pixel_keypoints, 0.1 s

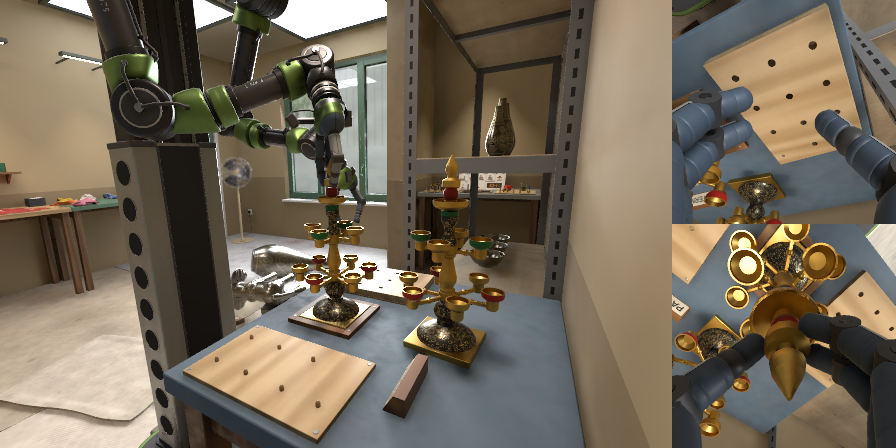R -10 -93 653, 3 98 20, -29 -18 94, 22, tips 0 -20 145, 12 18 146, -12 20 146. L 35 -14 927, 13 99 1, 88 -12 47, 40, tips 0 29 145, 12 -28 147, -12 -28 146. Base. Camera 333, -3 -98 -19

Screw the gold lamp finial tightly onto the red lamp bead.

R493339501499431496490429503t500499500i500501500m500502500 L506430500521489502501493497i500500500m500500500 B500500500
